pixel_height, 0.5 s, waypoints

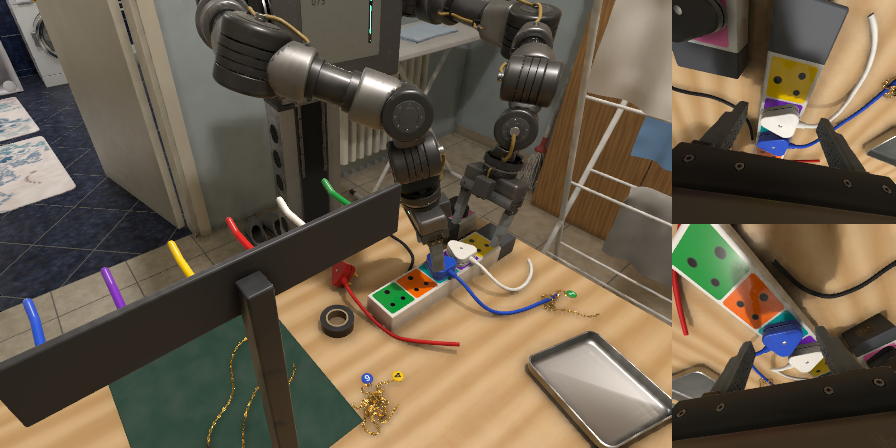R 166 523 598, 25 97 6, -19 -1 98, 74. L 269 523 661, -21 97 -16, 60 0 -80, 84. Camera 618, -1 61 79, 100 2 0

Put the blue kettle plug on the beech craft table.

R434262063499498499500 L467250044500500500500
